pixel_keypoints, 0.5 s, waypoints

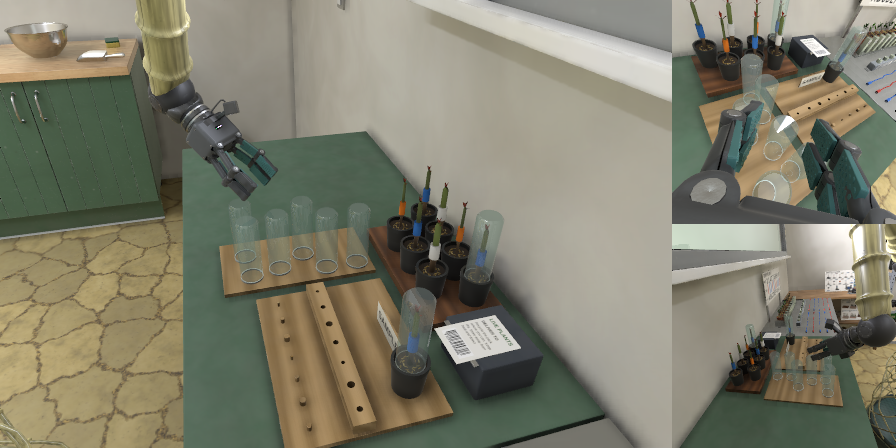R -157 -87 916, 69 72 5, -46 50 -73, 57. Base. Camera 644, 1 -83 -55

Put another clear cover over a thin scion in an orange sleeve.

R353363520407419516381443518 B500500500
